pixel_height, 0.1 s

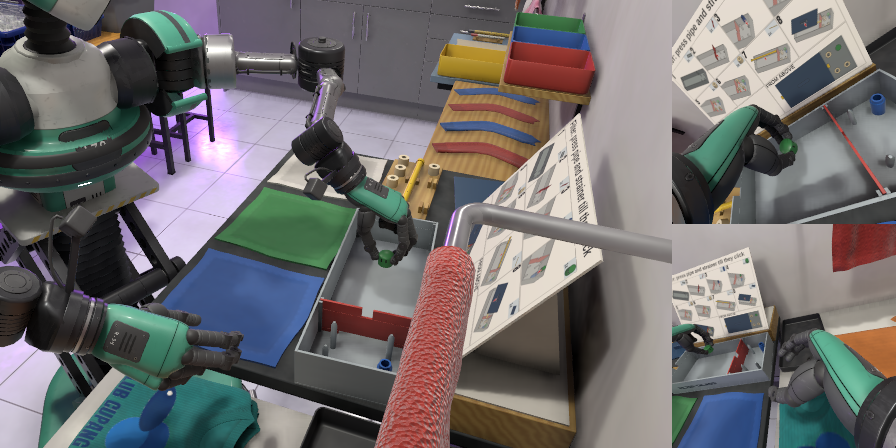R -131 483 458, 43 62 66, 84 0 -55, 50, tips 15 14 125, 24 79 126, 6 79 125, -10 40 66, -21 39 60. L 107 539 700, 11 99 -2, -97 11 21, 17, tips 15 -31 124, 24 -63 125, 6 -63 125, -10 -42 56, -22 -41 51. Base. Camera 664, 3 57 82, 100 -4 0

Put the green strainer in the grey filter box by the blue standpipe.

R210331181500500500500t500500500i499500500m500500500r500500500l500500500 L385273125500503500485t501479492i498511496m500509496r500499499l501501500 B500500500
